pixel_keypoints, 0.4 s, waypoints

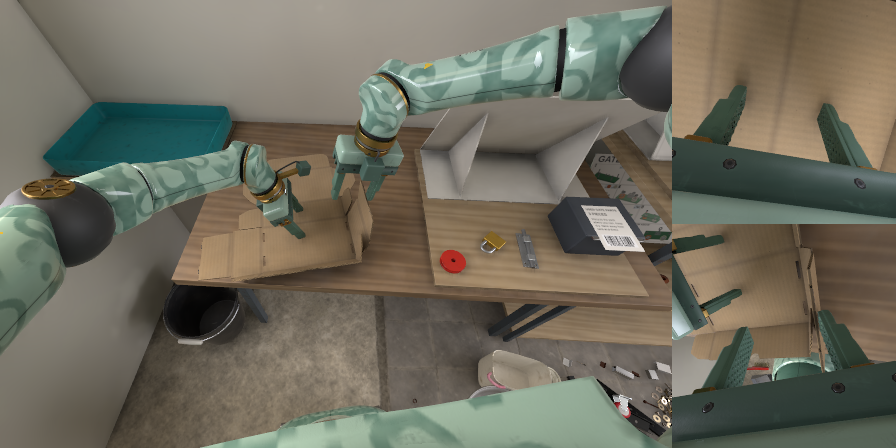R 35 -63 581, -21 60 77, 96 0 27, 64. L -91 -8 705, 37 50 78, 13 81 -58, 70. Base. Head -9 54. Camera 586, 0 -58 -81

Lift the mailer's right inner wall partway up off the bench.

R506370576479441575521438563 L437457511464523507462475512 B500500500
